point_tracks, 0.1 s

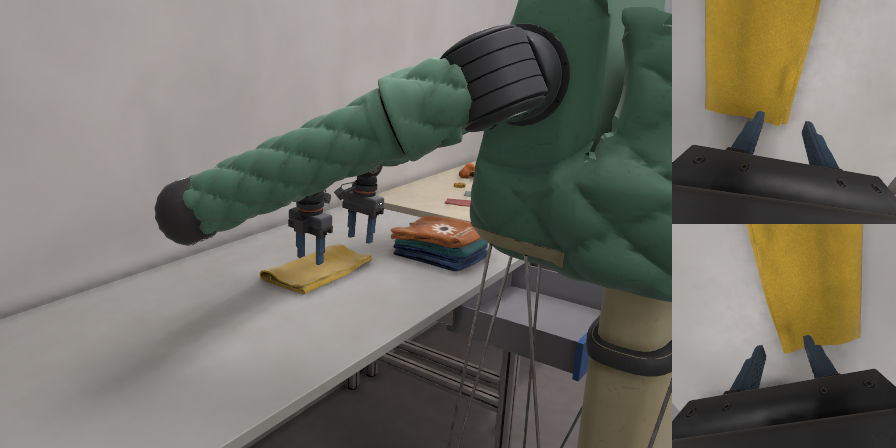R 69 33 1785, -7 95 31, -77 -25 59, 53. L -66 82 1628, -1 93 37, 77 25 -59, 53. Base. Camera 1473, 0 -95 -31
0: (363.0, 193.7, 1.748)
1: (369.9, 238.2, 1.763)
2: (349.3, 231.5, 1.806)
10: (309.3, 211.2, 1.584)
11: (320.1, 259.0, 1.607)
12: (298.9, 251.0, 1.650)
base: (0.000, 0.000, 0.000)

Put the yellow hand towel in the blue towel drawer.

0: (363.6, 203.7, 1.751)
1: (368.8, 247.9, 1.771)
2: (348.4, 239.8, 1.813)
10: (312.3, 221.1, 1.596)
11: (321.0, 268.3, 1.622)
12: (300.0, 258.9, 1.664)
